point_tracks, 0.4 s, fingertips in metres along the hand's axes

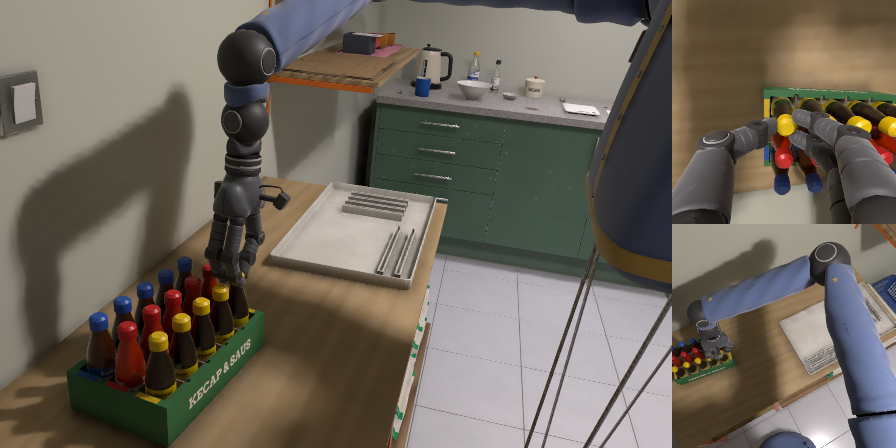R -171 82 1047, -10 94 31, -38 26 -89, 15, tips 0 -19 176, 15 19 177, -15 18 178. Base. Camera 663, 7 -92 -39
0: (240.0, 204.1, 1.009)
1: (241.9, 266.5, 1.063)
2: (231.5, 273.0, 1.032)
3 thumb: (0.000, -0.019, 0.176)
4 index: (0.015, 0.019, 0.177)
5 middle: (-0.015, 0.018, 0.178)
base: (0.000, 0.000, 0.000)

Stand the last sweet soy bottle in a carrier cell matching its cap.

0: (240.1, 205.2, 1.011)
1: (243.2, 266.7, 1.068)
2: (230.3, 274.8, 1.029)
3 thumb: (0.000, -0.022, 0.176)
4 index: (0.015, 0.023, 0.178)
5 middle: (-0.015, 0.022, 0.178)
